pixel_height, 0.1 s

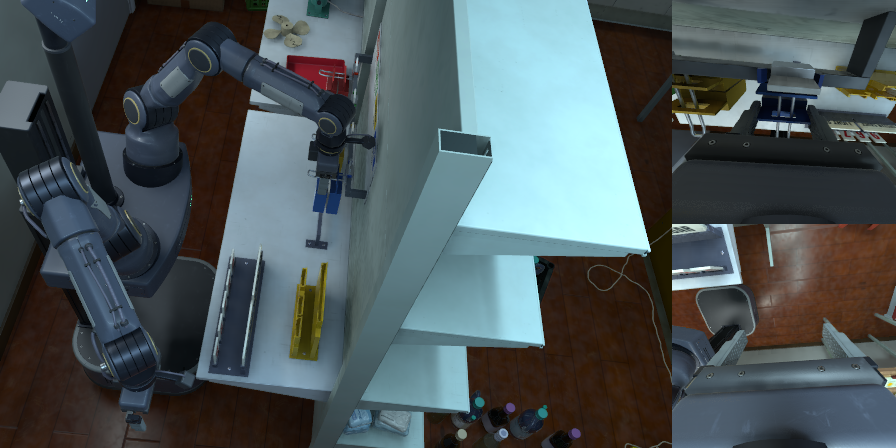R -210 1213 361, 0 100 0, -7 0 -100, 110. L 126 1180 896, 0 100 -1, -6 -1 -100, 65. Base. Camera 1436, 11 83 54, 99 -13 0

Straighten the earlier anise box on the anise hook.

R146394222 L323177256500500500499 B500500500
